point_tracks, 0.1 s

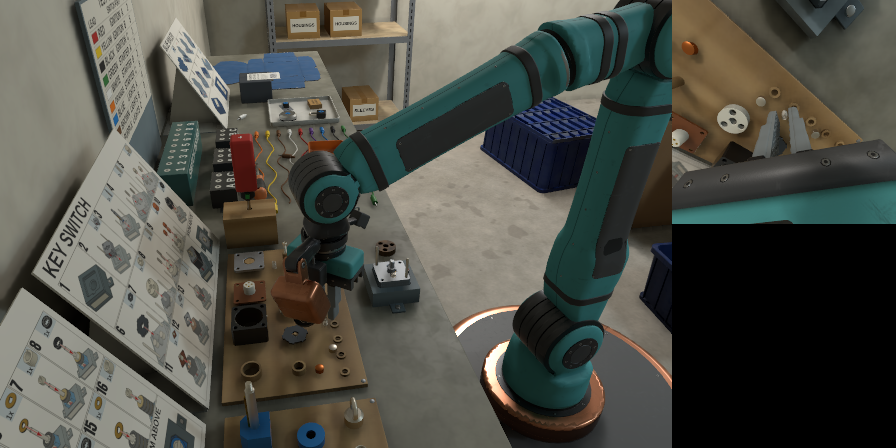R -15 138 834, 1 84 54, 89 24 -39, 14. Camera 596, -1 -84 -54
0: (323.9, 247.1, 0.769)
1: (316.7, 304.3, 0.840)
2: (334.9, 310.4, 0.827)

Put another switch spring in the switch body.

0: (324.6, 252.0, 0.776)
1: (317.4, 308.4, 0.847)
2: (335.4, 314.6, 0.834)
